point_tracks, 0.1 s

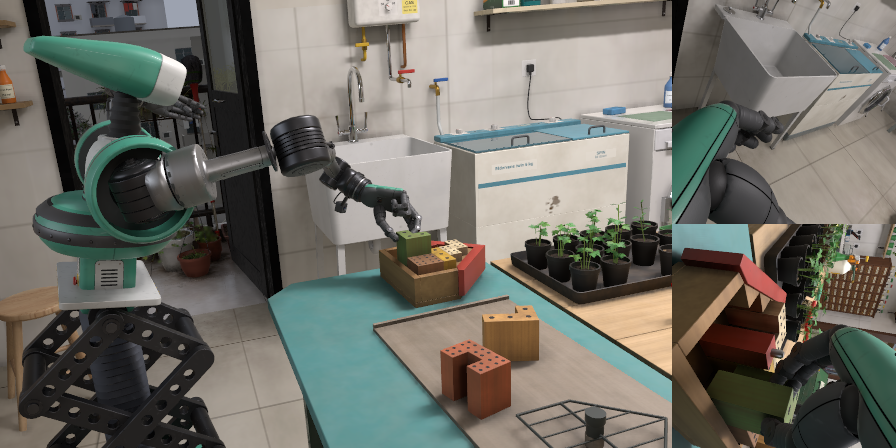R 151 24 1379, 29 78 -55, 95 -17 26, 24, tips 15 27 124, 24 65 125, 7 65 126, -10 43 56, -22 42 51. L -415 -337 1804, 92 39 0, -9 22 -97, 96, tips 15 12 123, 21 -106 124, 4 -106 125, -13 -107 122, -28 -104 102. Base. Camera 1324, -8 -96 -28
0: (384.7, 193.5, 1.445)
1: (393.5, 235.6, 1.373)
2: (411.6, 232.2, 1.384)
3: (0.015, 0.027, 0.124)
4: (0.024, 0.065, 0.125)
5: (0.007, 0.065, 0.126)
6: (-0.010, 0.043, 0.056)
7: (-0.022, 0.042, 0.051)
10: (155.6, 92.3, 1.804)
11: (186.9, 108.9, 1.748)
12: (199.4, 107.4, 1.860)
13: (0.015, 0.012, 0.123)
14: (0.021, -0.106, 0.124)
15: (0.004, -0.106, 0.125)
16: (-0.013, -0.107, 0.122)
17: (-0.028, -0.104, 0.102)
base: (0.000, 0.000, 0.000)

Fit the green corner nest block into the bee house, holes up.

0: (384.8, 201.2, 1.450)
1: (396.6, 242.9, 1.379)
2: (408.6, 240.7, 1.387)
3: (0.017, 0.044, 0.119)
4: (0.023, 0.057, 0.123)
5: (0.006, 0.056, 0.122)
6: (-0.011, 0.043, 0.056)
10: (155.6, 92.4, 1.804)
11: (186.8, 109.0, 1.748)
12: (199.4, 107.5, 1.860)
